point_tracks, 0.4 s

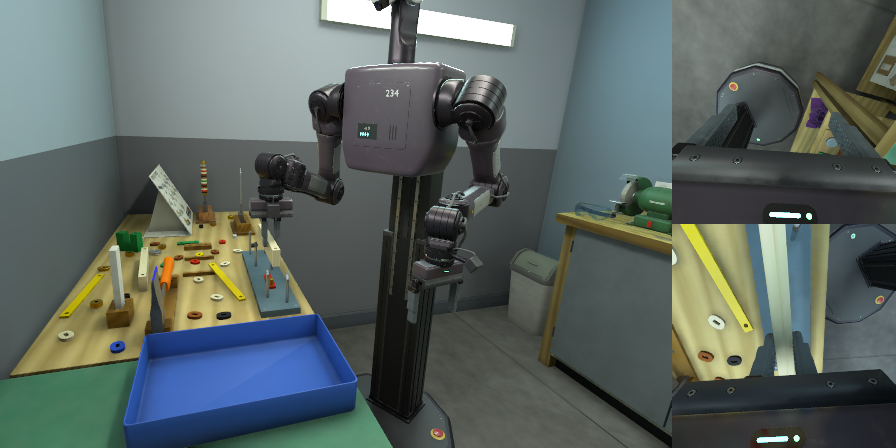R -180 49 1043, -5 96 26, 94 -4 33, 19. L 220 198 860, -5 96 26, -87 9 -48, 110. Base. Camera 1252, 5 -97 -26
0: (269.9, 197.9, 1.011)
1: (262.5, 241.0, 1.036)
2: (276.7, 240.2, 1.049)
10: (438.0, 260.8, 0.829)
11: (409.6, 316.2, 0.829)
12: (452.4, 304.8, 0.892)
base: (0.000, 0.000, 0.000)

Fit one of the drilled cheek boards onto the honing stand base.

0: (266.1, 199.2, 1.009)
1: (262.1, 242.2, 1.037)
2: (269.6, 241.8, 1.044)
10: (438.0, 260.7, 0.829)
11: (409.6, 316.1, 0.829)
12: (452.4, 304.7, 0.892)
